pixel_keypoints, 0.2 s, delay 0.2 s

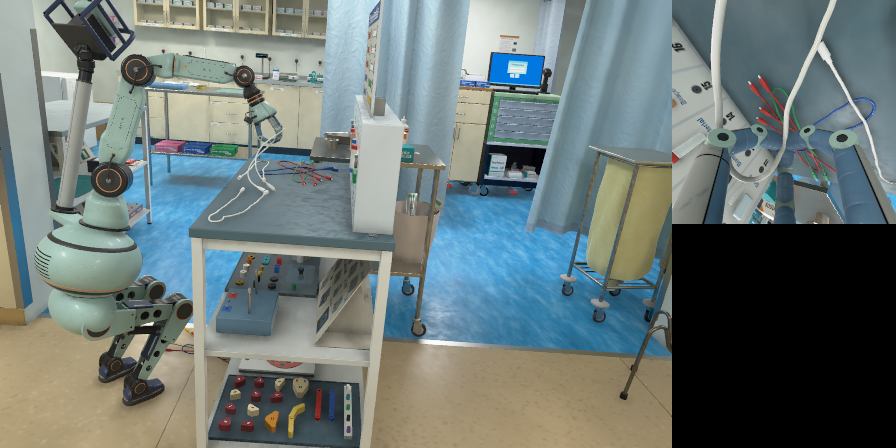R -211 -299 1841, 44 86 26, -45 -4 89, 0, tips 0 -9 132, 6 5 133, -4 4 133. Base. Camera 1336, 7 -94 -33

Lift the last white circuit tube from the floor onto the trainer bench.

R430344530442390533439390531t500509495i488492491m510493491
